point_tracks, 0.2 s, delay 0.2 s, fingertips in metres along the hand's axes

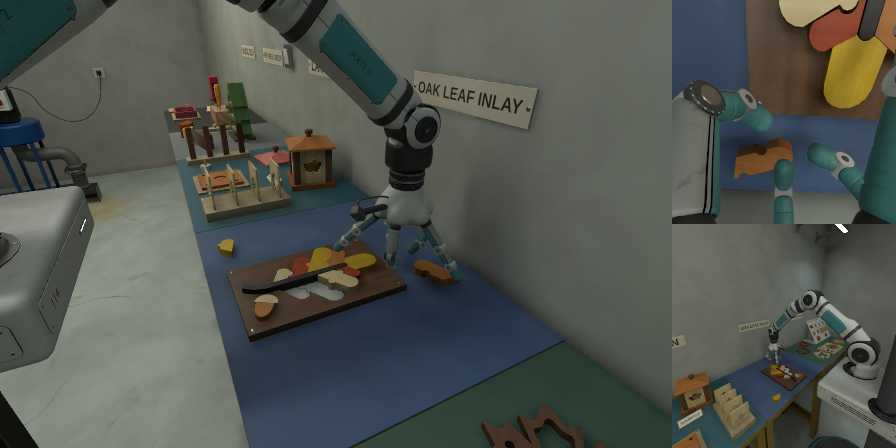R 121 63 689, 0 88 48, 42 -43 80, 42, tips 0 -29 133, 112 -37 129, 17 24 132, -18 23 133, -112 -36 130. Base. Camera 439, -1 -88 -48
0: (403.4, 198.9, 0.632)
1: (393.3, 264.2, 0.664)
2: (402.3, 247.8, 0.714)
3 thumb: (0.000, -0.029, 0.133)
4 index: (0.112, -0.037, 0.129)
5 middle: (0.017, 0.024, 0.132)
6 ring: (-0.018, 0.023, 0.133)
7 little: (-0.112, -0.036, 0.130)
base: (0.000, 0.000, 0.000)

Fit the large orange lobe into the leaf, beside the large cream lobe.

0: (442.9, 201.1, 0.639)
1: (427.0, 264.2, 0.676)
2: (442.0, 250.3, 0.717)
4 index: (0.112, -0.037, 0.130)
7 little: (-0.113, -0.036, 0.128)
